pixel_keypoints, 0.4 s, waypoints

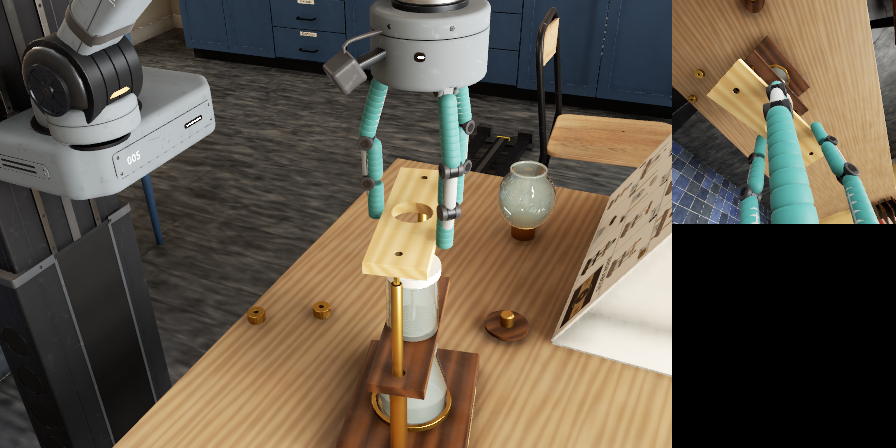R 87 -13 690, 4 86 51, 97 9 -24, 81. Camera 638, -6 -85 -52

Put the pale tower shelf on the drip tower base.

R590306502543474502635486505
